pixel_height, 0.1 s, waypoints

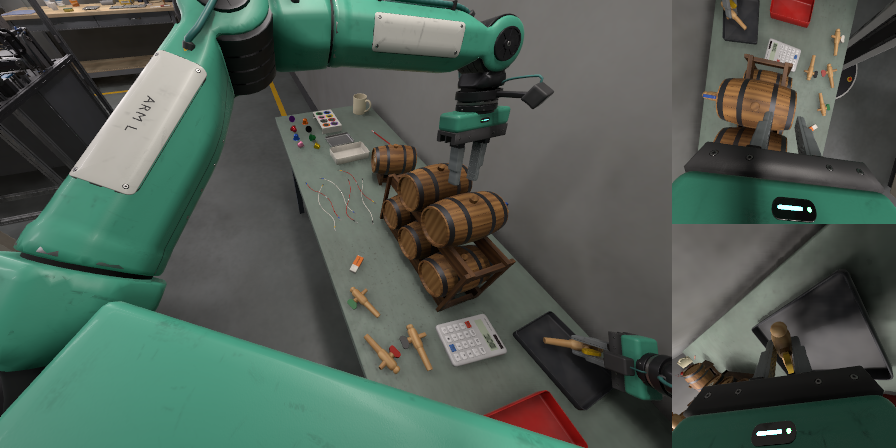R 587 632 146, -12 83 54, -8 53 -84, 22. L 254 304 381, 10 94 -32, -94 -1 -33, 34. Base. Camera 681, 0 76 64, 100 0 0

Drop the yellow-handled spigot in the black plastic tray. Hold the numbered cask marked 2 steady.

R577347040500500499524 L462175377500499500500 B500500500
